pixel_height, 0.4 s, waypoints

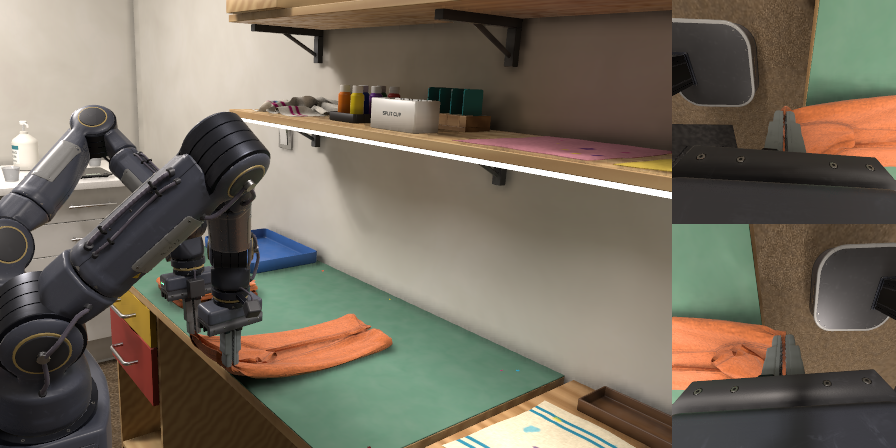R -181 532 1051, -2 100 9, -77 4 -64, 4. L -281 532 1188, 7 100 -5, 84 -3 54, 3. Base. Camera 615, 1 24 97, 100 -4 0

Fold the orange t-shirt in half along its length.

R210353101500499499497 L175322101502501499498 B500500500
